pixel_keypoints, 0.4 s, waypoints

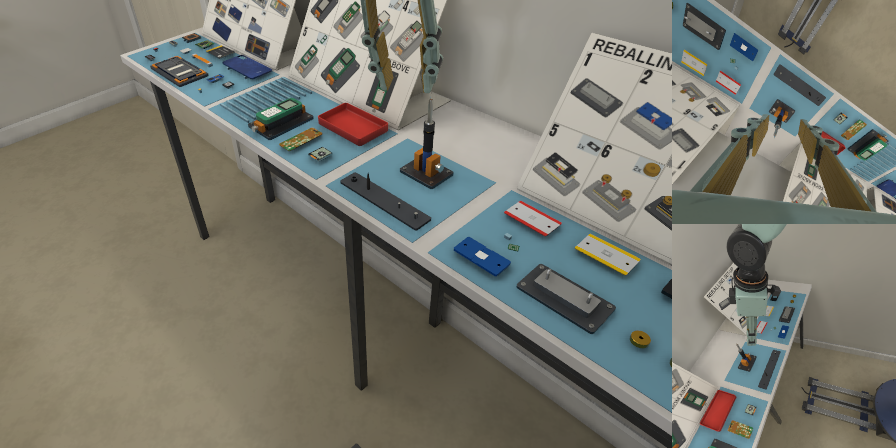R 116 -247 851, 22 58 78, -91 -16 38, 60. Base. Camera 640, -6 -75 -66

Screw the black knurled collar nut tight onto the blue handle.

done
